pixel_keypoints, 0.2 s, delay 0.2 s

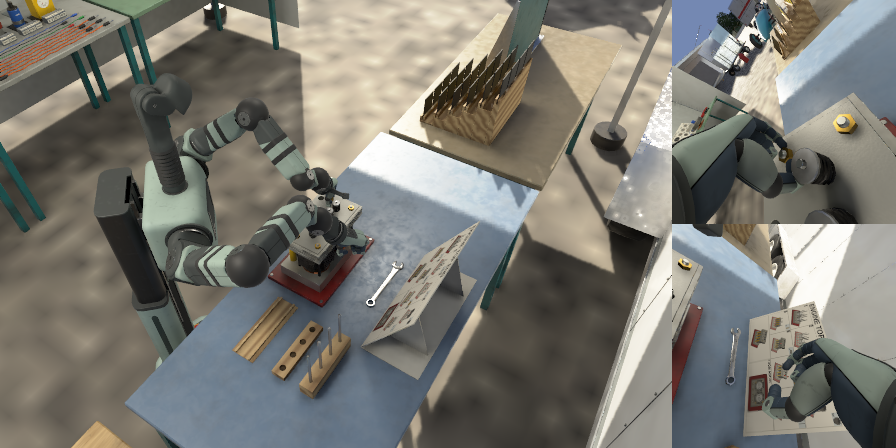R 46 80 1483, 0 67 74, 95 -23 20, 15, tips 14 20 91, 15 58 92, 6 37 62, -9 33 55. L -15 -78 1745, 2 68 73, -23 72 -66, 10, tips 14 -22 91, 15 -53 92, 5 -36 62, -8 -34 55. Base. Camera 1428, -1 -68 -74

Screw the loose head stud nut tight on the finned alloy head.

R515497500511543501519539499t500500500i500500500m500500500r500500499 L494422500493466502495460498t501490497i501508496m500500497r500500497 B500500500
